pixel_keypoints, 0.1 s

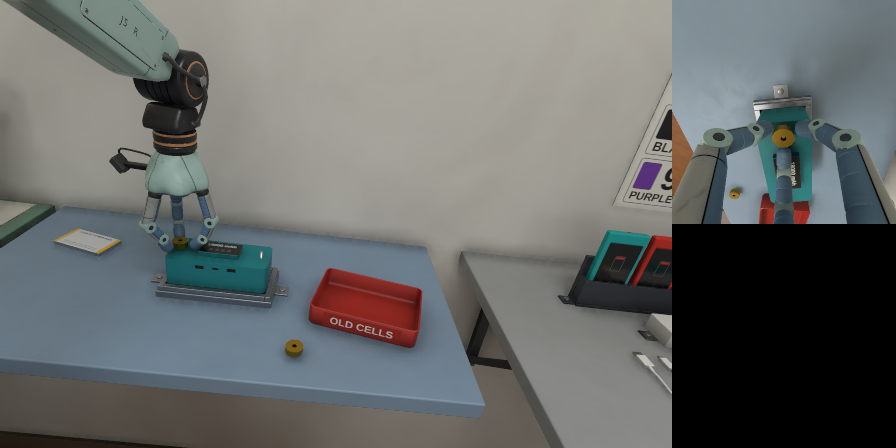R -252 24 667, -12 89 44, 59 -29 76, 31, tips 0 -23 146, 20 12 146, -20 12 146. Camera 1275, 12 -89 -44

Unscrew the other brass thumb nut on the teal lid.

R341416500327523511363518488t500501500i500500500m500500500
